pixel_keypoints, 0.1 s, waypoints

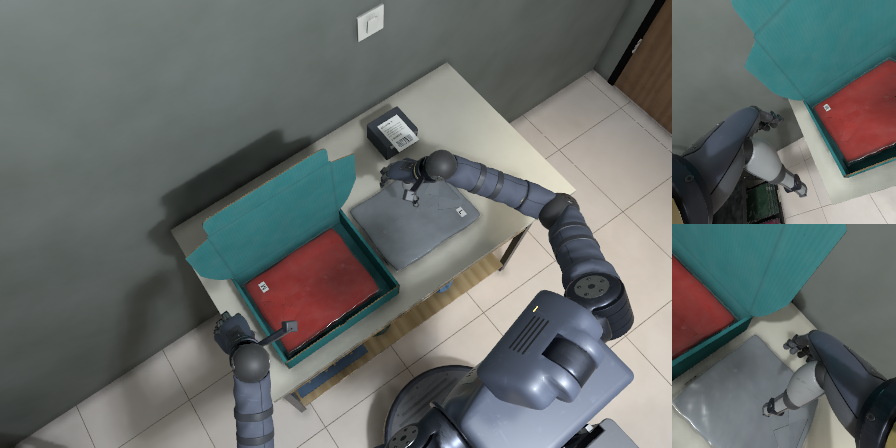R 173 -84 1502, 7 51 86, -76 -53 38, 93, tips 15 -7 124, 21 101 125, 4 101 126, -13 101 122, -28 101 104. L -200 261 1263, 6 41 91, 61 71 -36, 96, tips 15 12 123, 21 -106 124, 4 -106 125, -13 -107 122, -28 -104 102. Base. Camera 2336, -6 -41 -91

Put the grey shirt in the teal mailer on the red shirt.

R559400530575460522547421532t500496500i500504499m500505500r501505500l500502499 L400649500 B500500500
